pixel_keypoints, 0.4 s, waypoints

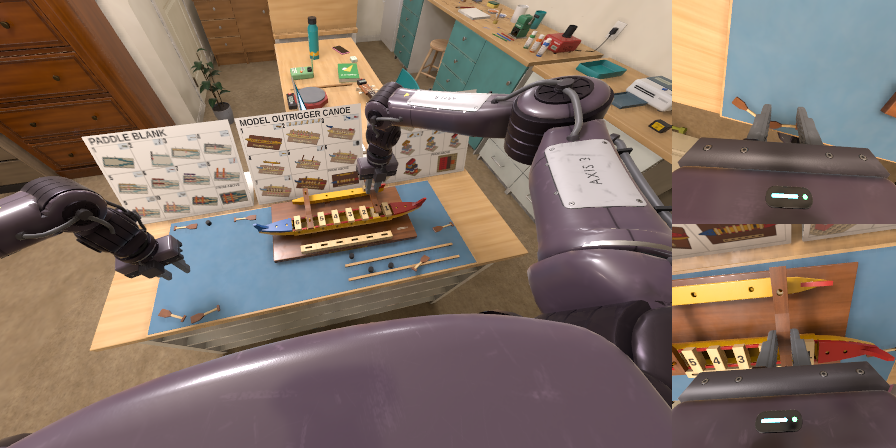R 118 -114 734, -1 55 84, 98 -16 11, 17. L -414 124 582, 0 54 84, 90 -36 24, 34. Base. Camera 684, 0 -54 -84

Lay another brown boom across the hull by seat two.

R541406507531449507537447504 L308539500 B500500500
